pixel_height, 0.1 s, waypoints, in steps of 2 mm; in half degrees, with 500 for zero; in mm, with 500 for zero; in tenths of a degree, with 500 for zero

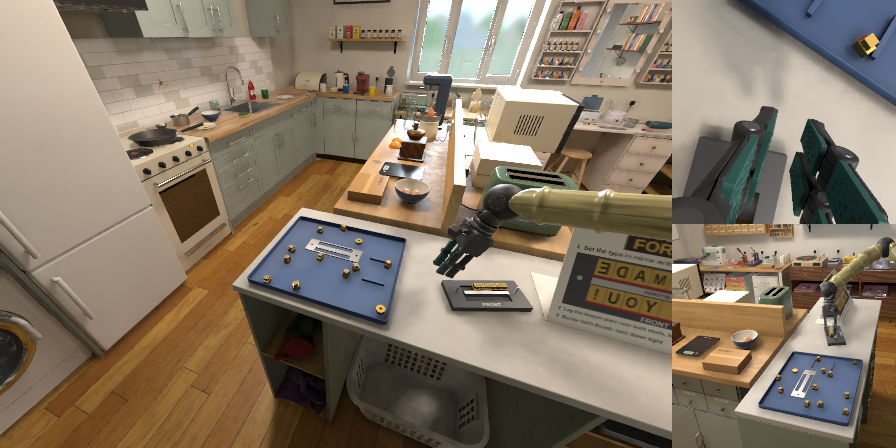R 314 535 534, -37 93 1, 6 1 100, 24. Base. Camera 1507, 0 59 81, 100 0 0

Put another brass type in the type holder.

R379256486501512504500 B500500500
